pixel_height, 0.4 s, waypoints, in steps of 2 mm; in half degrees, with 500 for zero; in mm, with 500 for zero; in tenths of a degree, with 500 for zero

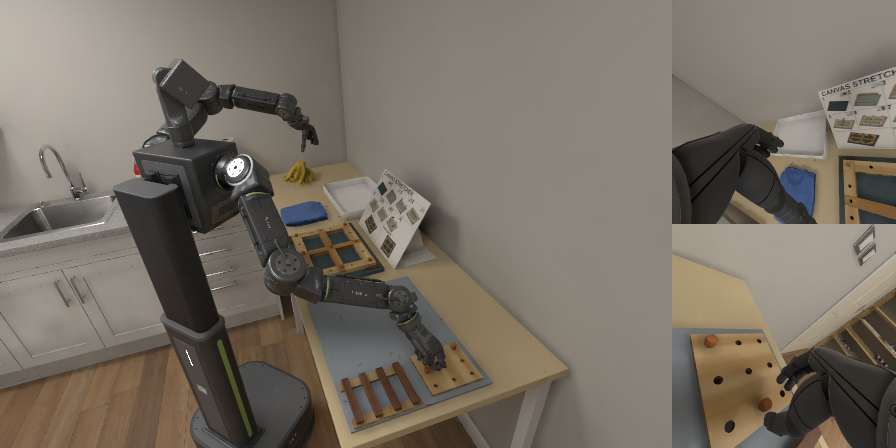R 180 796 653, 0 100 0, 74 1 -67, 35, tips 12 16 104, 20 63 105, 5 63 105, -9 33 55, -18 33 50. L -141 405 1406, 0 100 0, -51 0 -86, 81, tips 13 10 103, 18 -89 104, 3 -90 105, -11 -90 102, -24 -88 86. Base. Camera 1682, -4 48 88, 100 8 0

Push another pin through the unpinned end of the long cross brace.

R427363436499500499493t500505500i500495500m500495500r500500500l500500500 L309145638500500500500 B500500500
